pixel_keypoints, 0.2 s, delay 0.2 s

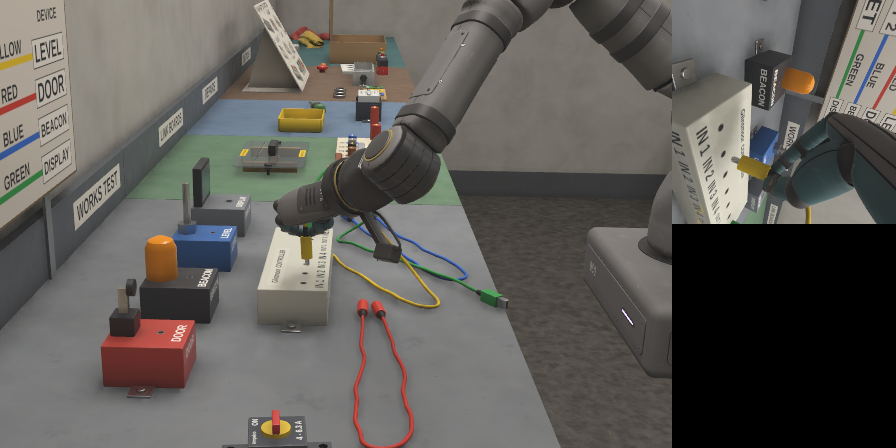R -38 8 1083, 1 31 95, -100 -2 2, 0, tips 13 31 104, 14 46 105, 6 38 53. Base. Camera 1290, 1 -96 -29

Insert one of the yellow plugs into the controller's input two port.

R467484502476522504460519503t501510496i502490496m500500500 B500500500
